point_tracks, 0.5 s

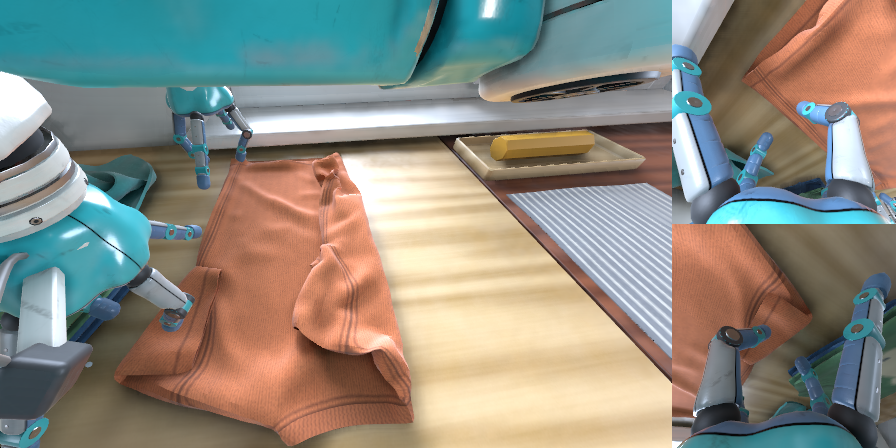R -172 79 209, -10 70 71, -99 -17 2, 42, tips 0 -28 123, 92 0 112, 0 28 123, -92 0 112. L -189 -113 397, 1 71 70, 99 -10 8, 42, tips 0 28 123, 96 0 109, 0 -28 123, -96 0 109. Base. Head -8 45. Camera 254, 0 -71 -71
0: (25.2, 212.4, 0.124)
1: (171.7, 319.5, 0.208)
2: (102.4, 306.9, 0.210)
3: (0.000, -0.028, 0.123)
4: (0.092, 0.000, 0.112)
5: (0.000, 0.028, 0.123)
6: (-0.092, 0.000, 0.112)
10: (189.1, 70.9, 0.313)
11: (239.9, 153.6, 0.400)
12: (201.3, 156.2, 0.394)
13: (0.000, 0.028, 0.123)
14: (0.096, 0.000, 0.109)
15: (0.000, -0.028, 0.123)
16: (-0.096, 0.000, 0.109)
base: (0.000, 0.000, 0.000)
head: (-0.140, 0.785)

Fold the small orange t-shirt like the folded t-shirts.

0: (57.2, 244.8, 0.142)
1: (179.7, 332.1, 0.225)
2: (119.9, 322.1, 0.227)
3: (0.000, -0.026, 0.123)
4: (0.095, 0.000, 0.109)
5: (0.000, 0.026, 0.123)
6: (-0.095, 0.000, 0.109)
10: (196.5, 97.4, 0.335)
11: (243.9, 169.5, 0.422)
12: (210.6, 173.0, 0.418)
13: (0.000, 0.026, 0.123)
14: (0.095, 0.000, 0.108)
15: (0.000, -0.025, 0.123)
head: (-0.142, 0.783)
